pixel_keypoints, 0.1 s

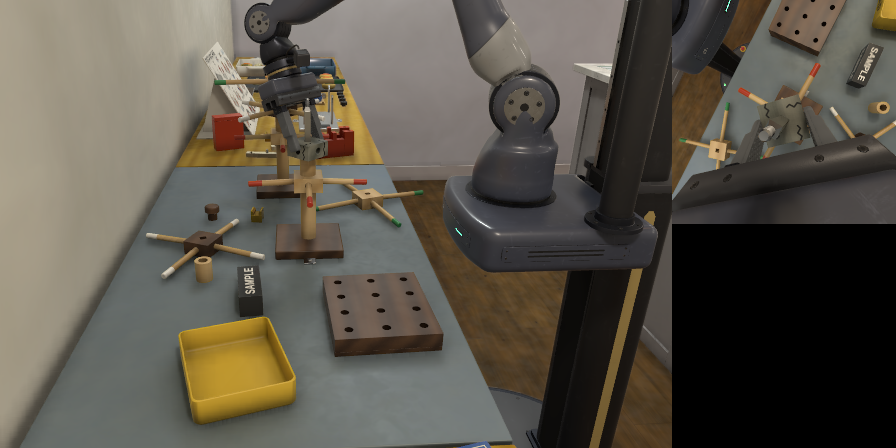R -56 -155 1112, 31 94 12, -66 30 -69, 54. Base. Camera 1323, 1 -91 -40

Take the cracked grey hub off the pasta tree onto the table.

R449283500481370496458381503 B500500500
